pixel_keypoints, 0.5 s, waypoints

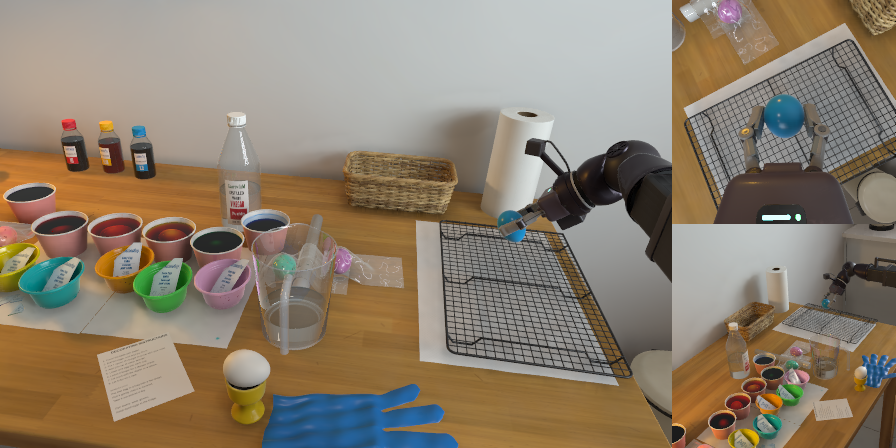R 290 -1 825, -63 41 66, 54 -38 75, 42. Camera 520, 5 -87 -49

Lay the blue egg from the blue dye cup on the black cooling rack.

R731499536660553537670531530
